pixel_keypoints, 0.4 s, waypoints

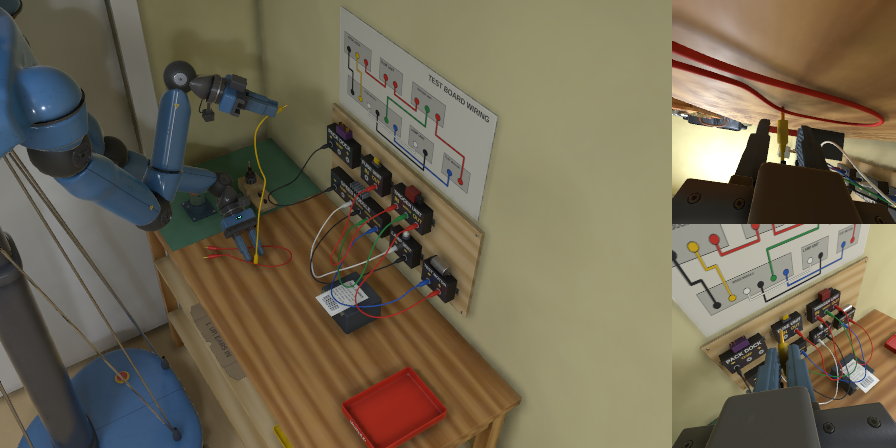R -154 -276 1672, 91 26 32, 7 67 -74, 10. L -231 84 1971, 45 88 -14, 84 -36 40, 31. Base. Camera 1437, 0 -73 -68

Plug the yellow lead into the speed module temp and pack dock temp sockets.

R387302500435323498435330502 L399487500420540497414544503 B500500500
